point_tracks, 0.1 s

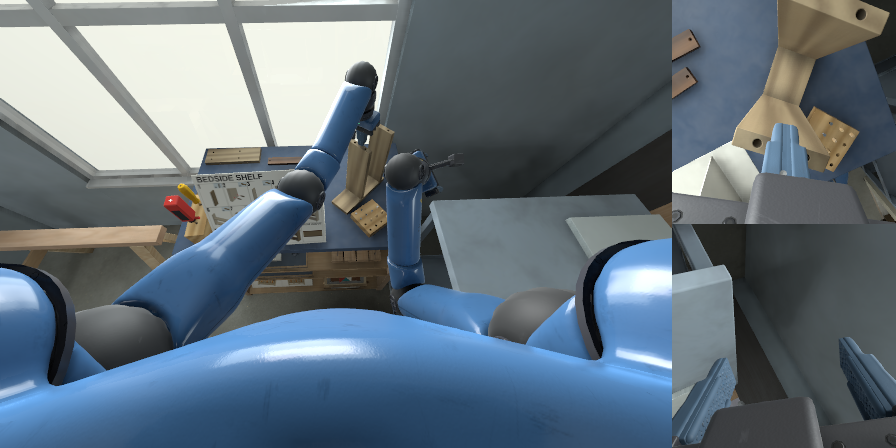R 267 -144 641, 57 -16 80, -38 -92 8, 94. L 88 -281 752, 12 30 95, 83 50 -26, 0. Base. Head -2 62. Camera 1677, 0 -47 -88
0: (416.7, 171.8, 0.545)
1: (436.8, 190.8, 0.636)
2: (420.3, 154.8, 0.646)
10: (360.9, 111.9, 0.638)
11: (363.9, 140.5, 0.749)
12: (358.8, 138.1, 0.754)
base: (0.000, 0.000, 0.000)
head: (-0.040, 1.082)

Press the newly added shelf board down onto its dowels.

0: (416.5, 172.2, 0.546)
1: (436.6, 191.1, 0.637)
2: (420.1, 155.2, 0.647)
10: (359.1, 118.2, 0.664)
11: (362.1, 145.5, 0.774)
12: (357.2, 143.2, 0.780)
